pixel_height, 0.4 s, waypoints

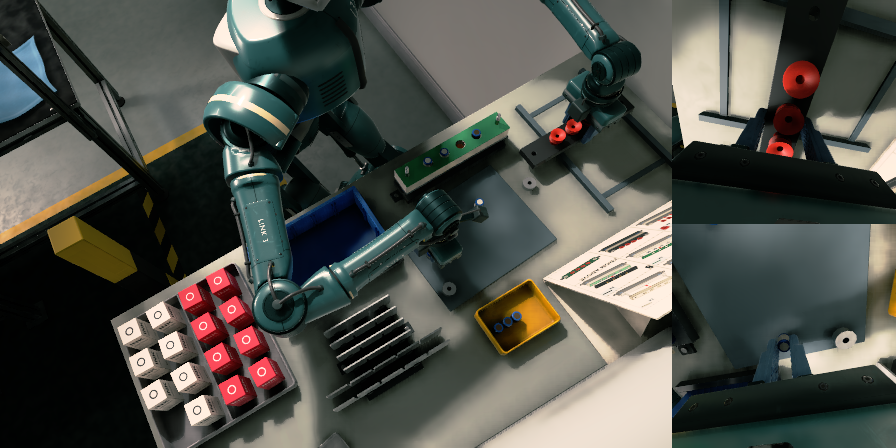R 71 995 326, 0 100 0, 51 0 -86, 16. L 394 975 582, 0 100 0, 49 0 -87, 48. Base. Camera 1028, -12 92 37, 99 13 0

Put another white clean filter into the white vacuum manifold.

R448183100500500500484 L577127054500500500490 B500500500
